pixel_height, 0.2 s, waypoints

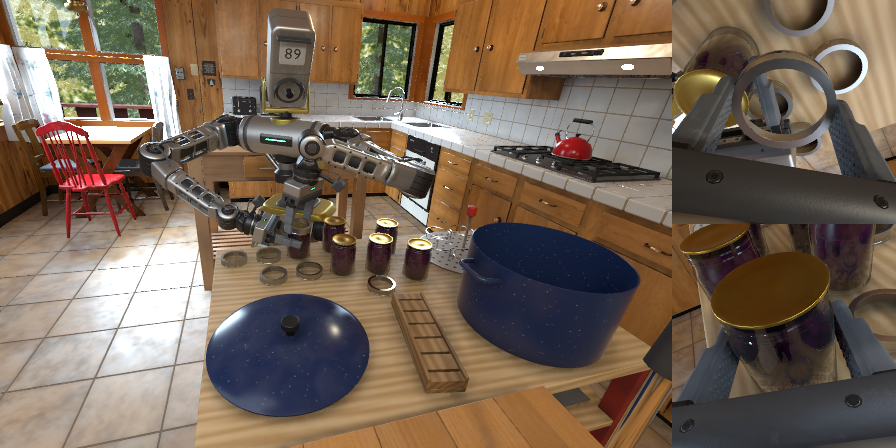R -84 424 844, 97 26 -4, -4 0 -100, 67. L -80 347 776, -15 99 5, -48 -3 -88, 70. Base. Camera 482, 2 41 91, 100 -5 0

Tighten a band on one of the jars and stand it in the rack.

R298238057500500500487 L303215138505492503489 B500500500
